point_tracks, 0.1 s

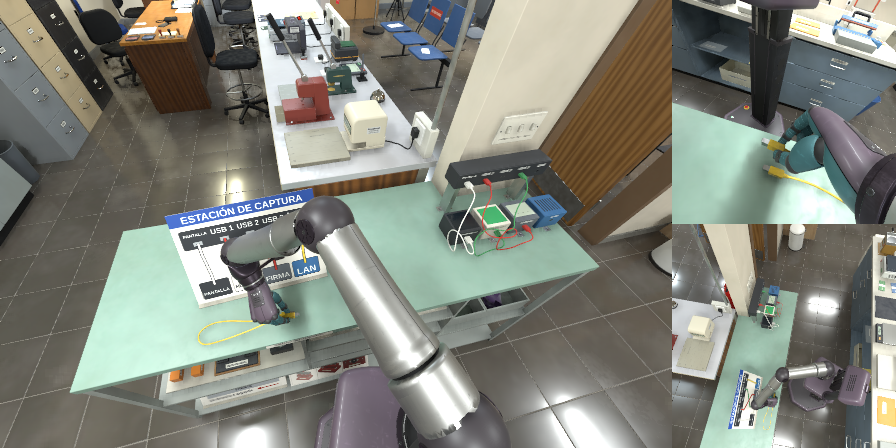R -143 263 784, 40 53 75, 16 76 -63, 1, tips 16 35 125, 16 58 126, 6 45 63, -10 42 56, -22 42 51. Base. Camera 1685, 0 -64 -77
0: (260.3, 301.4, 0.694)
1: (285.3, 310.9, 0.791)
2: (285.6, 318.0, 0.778)
3: (0.016, 0.035, 0.125)
4: (0.016, 0.058, 0.126)
5: (0.006, 0.045, 0.063)
6: (-0.010, 0.042, 0.056)
7: (-0.022, 0.042, 0.051)
base: (0.000, 0.000, 0.000)

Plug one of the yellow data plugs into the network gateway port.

0: (263.9, 294.8, 0.691)
1: (288.6, 305.4, 0.787)
2: (289.0, 312.1, 0.774)
3: (0.018, 0.053, 0.119)
4: (0.018, 0.041, 0.119)
6: (-0.011, 0.042, 0.056)
